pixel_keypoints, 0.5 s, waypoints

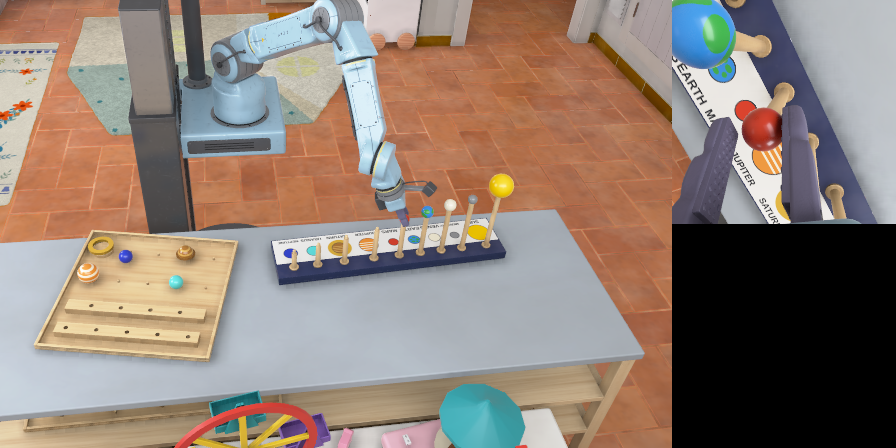R 166 -9 1631, 38 72 58, -6 65 -76, 30. Camera 1199, 5 -76 -65

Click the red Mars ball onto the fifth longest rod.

R557429492567477496567500492
